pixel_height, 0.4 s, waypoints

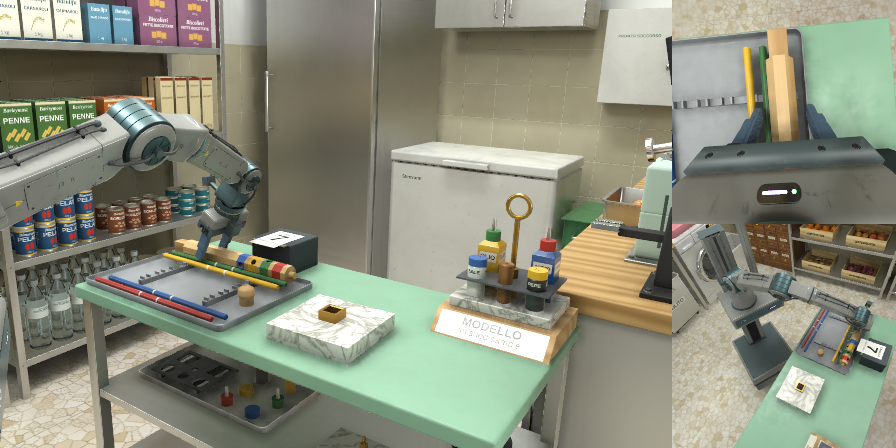R -289 438 1365, -38 88 28, 57 -1 82, 62. Base. Camera 482, 1 26 97, 100 -2 0

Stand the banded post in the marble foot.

R211249045500500500460
